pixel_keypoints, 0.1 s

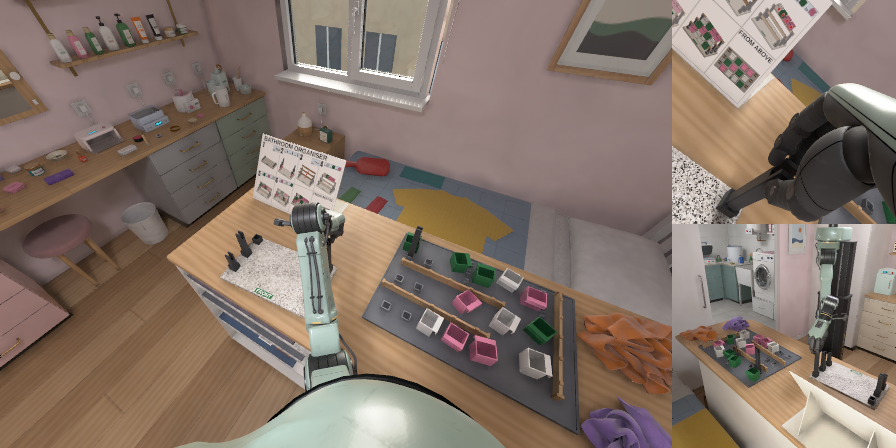R -30 57 862, 2 69 73, 37 -68 63, 14, tips 20 39 148, 31 73 150, 8 72 149, -13 52 68. Base. Camera 844, 0 -69 -73

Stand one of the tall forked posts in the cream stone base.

R488492517489533519491526509t501518494i499491497m499489495r500500500
